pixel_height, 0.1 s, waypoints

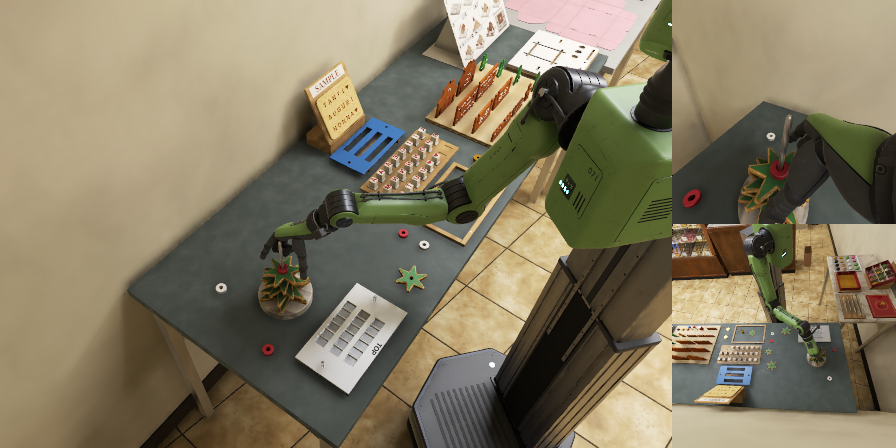R -121 1029 757, -21 90 -37, -86 0 50, 72, tips 15 -12 123, 15 106 124, 6 44 74, -10 40 66. Base. Camera 1159, 1 76 65, 100 -1 0

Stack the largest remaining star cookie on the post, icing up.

R282264131500500500499t500500500i500499500m500500500r500500500 B500500500
